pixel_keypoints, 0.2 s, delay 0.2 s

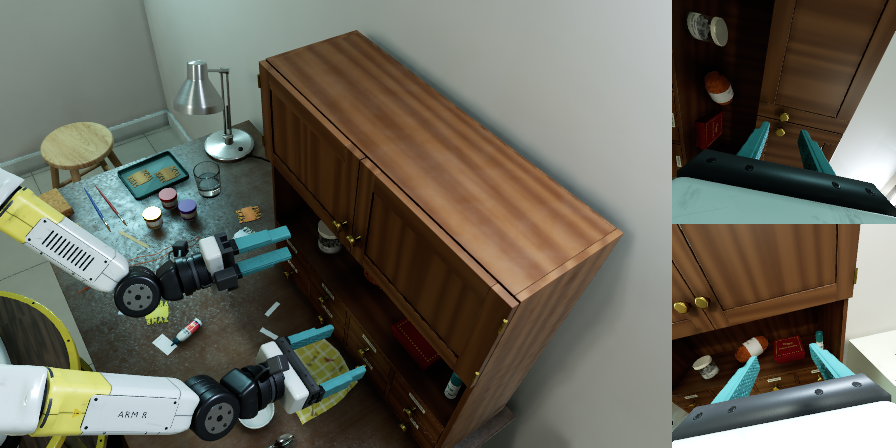R 10 226 948, 75 -15 64, 57 63 -52, 85. L -97 37 985, 91 -29 31, 5 -66 -75, 50. Camera 1989, 5 -66 -75

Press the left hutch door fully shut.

done
